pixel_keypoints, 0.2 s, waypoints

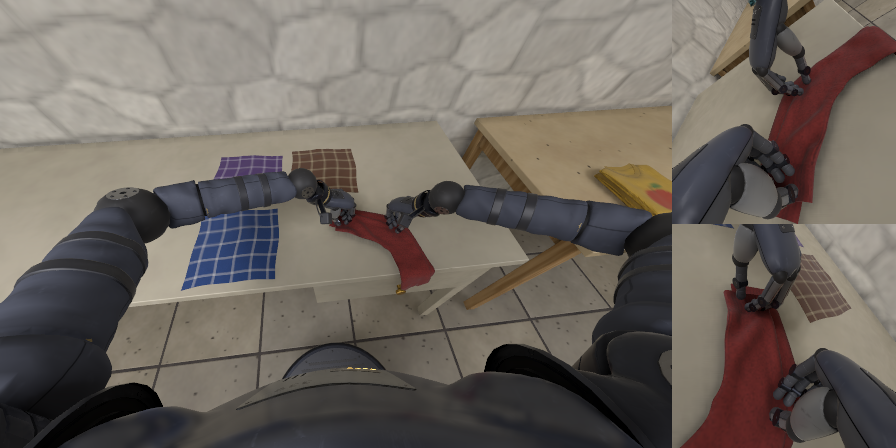R 184 10 695, 6 64 76, -55 -62 56, 8, tips 15 35 125, 21 59 125, 4 59 125, -12 59 122, -28 61 110. L 20 -9 709, 0 57 82, -91 34 -24, 9, tips 15 -35 124, 21 -59 126, 4 -58 125, -12 -59 122, -28 -61 109. Base. Head -5 55. Camera 1393, 0 -57 -82

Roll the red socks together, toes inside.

R563460508561507504553495511t500500500i499503501m500500500r500500500l500500500 L505453509499495506509489509t501500500i500501500m500499501l500500500 B500500501 E502500
